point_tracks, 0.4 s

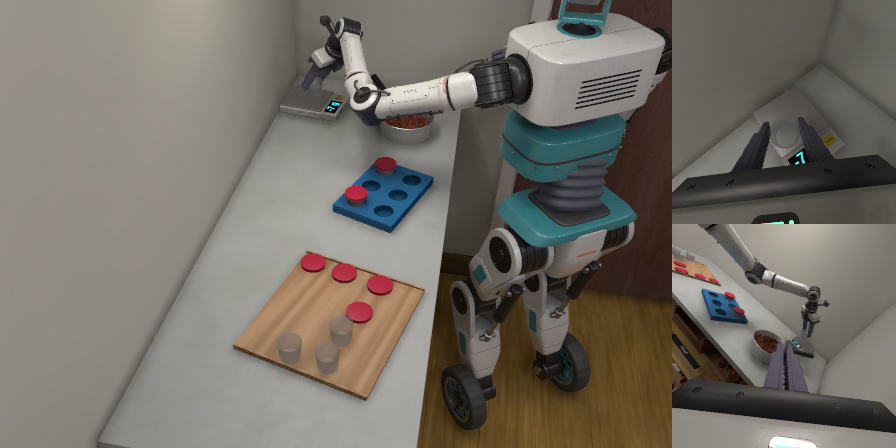R 468 -486 1983, -95 30 0, -27 -86 43, 3. L -73 -438 2107, -41 38 83, 70 -44 56, 51. Base. Camera 1091, 1 -78 -63
0: (535.4, 43.3, 1.984)
1: (497.6, 58.7, 1.978)
2: (494.6, 52.6, 1.988)
10: (327.2, 58.6, 2.008)
11: (319.7, 77.5, 2.127)
12: (303.1, 84.9, 2.088)
base: (0.000, 0.000, 0.000)

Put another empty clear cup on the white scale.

0: (535.4, 43.3, 1.983)
1: (497.4, 58.3, 1.979)
2: (494.8, 53.1, 1.987)
10: (328.4, 67.9, 2.039)
11: (321.6, 86.0, 2.158)
12: (305.1, 93.1, 2.121)
